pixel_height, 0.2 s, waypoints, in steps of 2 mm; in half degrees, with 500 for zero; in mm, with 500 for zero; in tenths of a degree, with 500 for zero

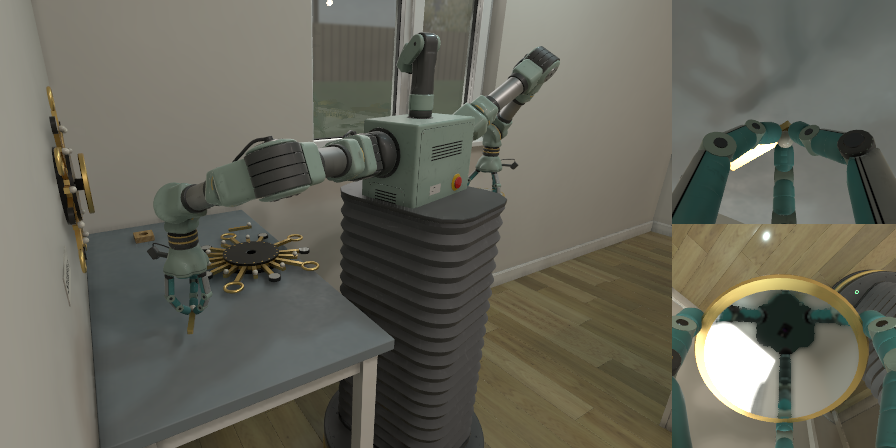R 582 454 1569, 0 100 0, -70 0 -72, 137, tips 0 -79 147, 65 38 148, -66 39 147. L -315 499 808, 0 100 -1, -12 1 99, 9, tips 0 13 146, 10 -6 146, -11 -6 146. Base. Camera 1404, 0 35 94, 100 -1 0

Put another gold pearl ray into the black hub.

R484192475500499500485t502511503i479491504m521490504 L222276452501511499491t500487493i482510488m518510488 B500500500
